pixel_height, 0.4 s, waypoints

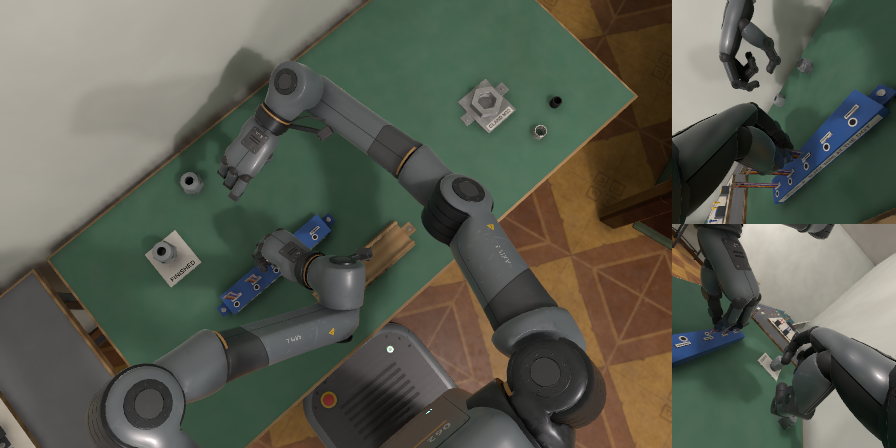R -187 942 249, -37 89 -27, -51 -44 -74, 15, tips 17 24 108, 26 68 109, 6 44 75, -13 40 67. L -124 986 108, -36 91 -19, 66 11 -74, 0, tips 17 -42 122, 24 -54 124, 6 -54 124, -13 -49 121. Camera 1057, -1 98 18, 100 1 0

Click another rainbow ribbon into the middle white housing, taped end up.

R240181102529482542499t501500500i500500499m500500500r500500499 L275259066500500500500t506470484i498519490m500513493r500500500
